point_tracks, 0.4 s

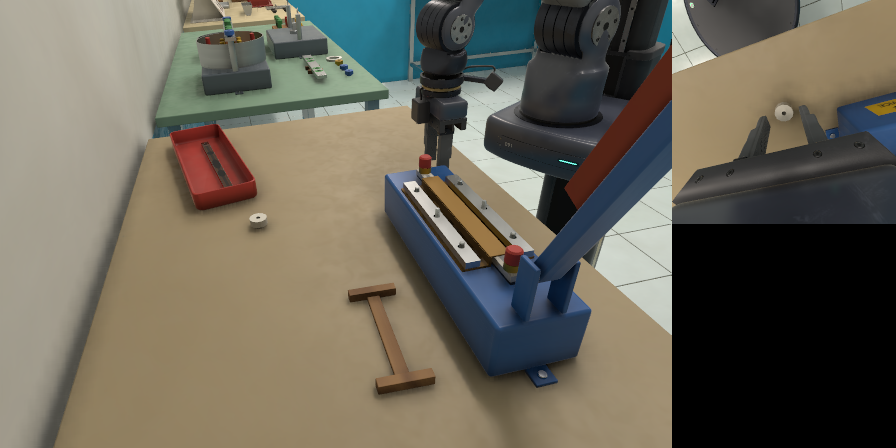R 179 -115 830, 6 84 54, 22 51 -83, 45. Base. Camera 399, -5 -84 -54
0: (439.7, 92.2, 0.765)
1: (428.4, 151.8, 0.856)
2: (442.8, 166.2, 0.803)
base: (0.000, 0.000, 0.000)

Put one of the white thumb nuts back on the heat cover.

0: (438.4, 105.0, 0.777)
1: (427.3, 162.6, 0.868)
2: (441.5, 177.5, 0.814)
